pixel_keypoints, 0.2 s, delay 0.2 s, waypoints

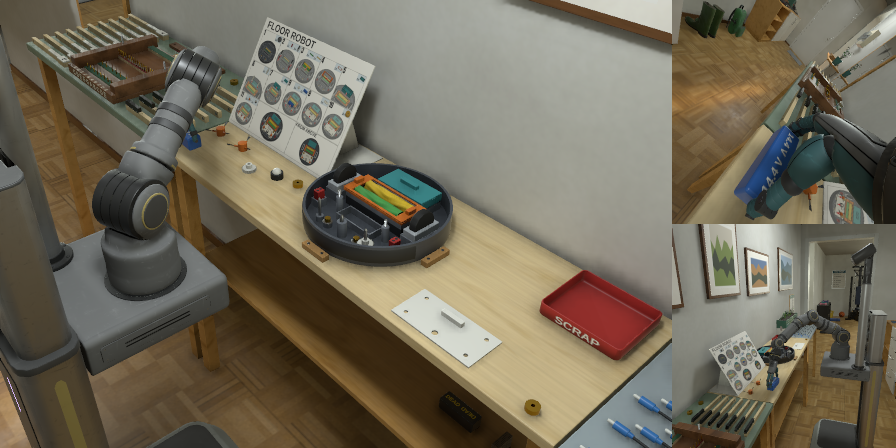R -381 -234 1765, 0 81 59, -61 -47 64, 81, tips 13 -16 100, 18 93 102, 4 92 104. Base. Camera 922, 1 -81 -59

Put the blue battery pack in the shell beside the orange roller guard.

R355274469371354469351331470t499512503i499487503m500492501 B500501500
